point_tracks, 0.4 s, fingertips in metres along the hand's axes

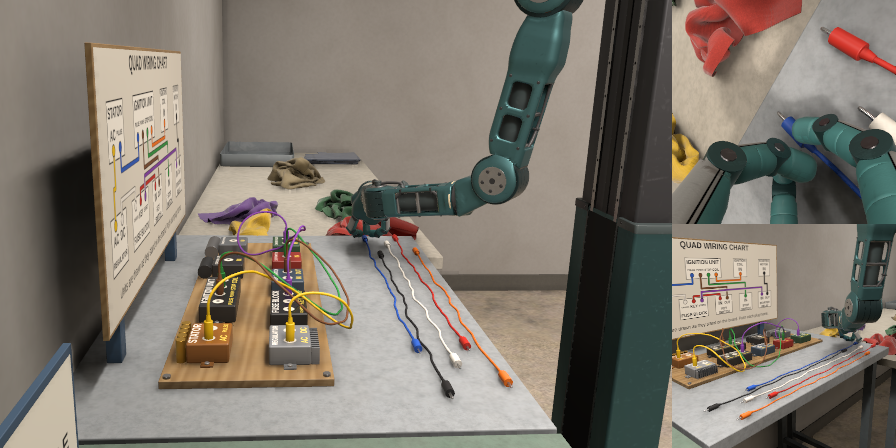R 73 13 1615, -8 52 85, 4 86 -52, 15, tips 0 15 131, 14 8 153, -14 8 153. Base. Camera 1310, 3 -97 -24
0: (370.6, 201.7, 1.513)
1: (364.1, 222.2, 1.624)
2: (365.1, 234.3, 1.606)
3 thumb: (0.000, 0.015, 0.131)
4 index: (0.014, 0.008, 0.153)
5 middle: (-0.014, 0.008, 0.153)
base: (0.000, 0.000, 0.000)

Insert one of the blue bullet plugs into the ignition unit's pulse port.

0: (370.4, 208.1, 1.520)
1: (363.9, 228.0, 1.632)
2: (364.8, 240.1, 1.614)
3 thumb: (0.000, 0.015, 0.130)
